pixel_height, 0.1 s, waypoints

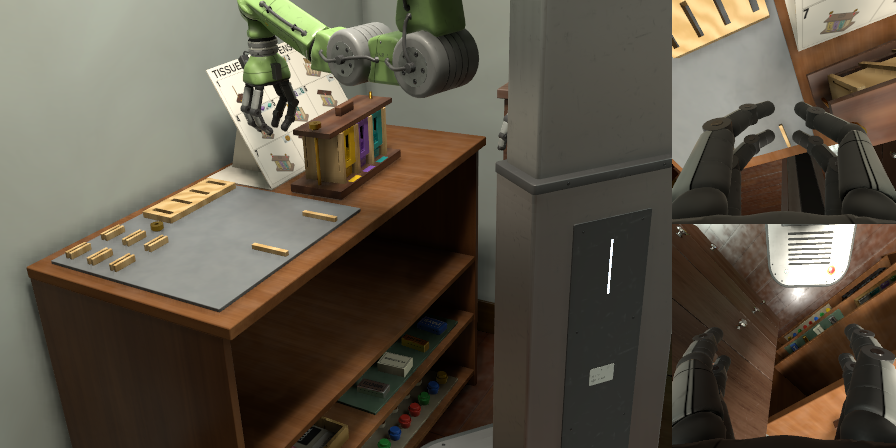R 376 546 1571, 0 100 0, -95 0 -32, 126, tips 18 -74 147, 18 74 147, -18 74 147, -18 -74 147. L -166 493 1622, 1 100 0, 80 -1 60, 20, tips 18 18 147, 18 -18 147, -18 -18 147, -18 18 147. Base. Camera 672, -3 41 91, 100 7 0

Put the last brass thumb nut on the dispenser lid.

R538140126 L245140156500456501500i500500500m500500500r500500500 B500500500
